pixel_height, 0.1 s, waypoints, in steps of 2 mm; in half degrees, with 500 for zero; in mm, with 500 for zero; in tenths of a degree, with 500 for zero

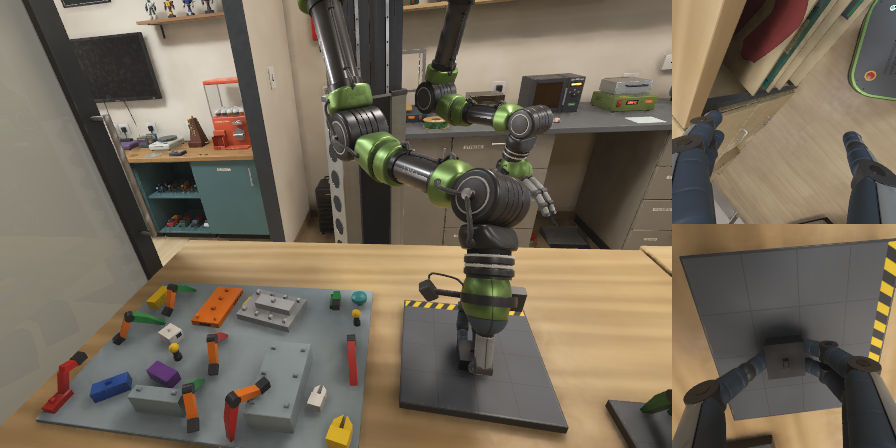R 173 426 340, 0 100 6, 21 -6 98, 33, tips 0 -24 143, 12 26 146, -12 26 146. L 474 445 803, 19 91 -38, -40 42 81, 126, tips 0 75 145, 12 -74 147, -12 -74 147. Base. Camera 1312, -4 48 87, 100 8 0

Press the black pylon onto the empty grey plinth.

R472350445499500500486t500531485i500470489m500470489 L521210434 B501500500
